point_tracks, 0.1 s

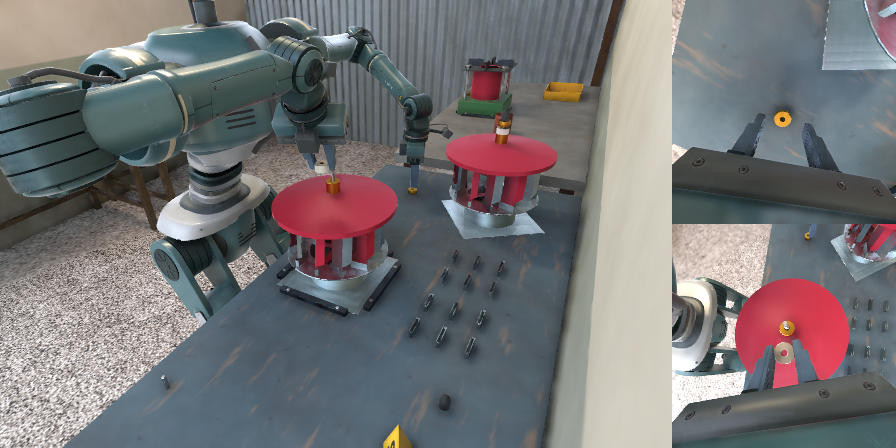R -25 -112 714, 15 48 87, 98 5 -19, 25. L 229 -132 1167, 6 85 53, -19 53 -83, 52. Base. Camera 561, -6 -85 -52
0: (307.2, 111.9, 0.610)
1: (308.8, 160.1, 0.718)
2: (333.3, 160.6, 0.709)
10: (415.3, 138.3, 1.104)
11: (413.1, 183.3, 1.137)
12: (413.7, 172.6, 1.197)
base: (0.000, 0.000, 0.000)

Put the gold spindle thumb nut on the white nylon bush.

0: (313.1, 102.9, 0.615)
1: (320.7, 151.9, 0.722)
2: (331.6, 152.0, 0.718)
10: (415.3, 138.3, 1.104)
11: (413.0, 183.3, 1.137)
12: (413.6, 172.6, 1.197)
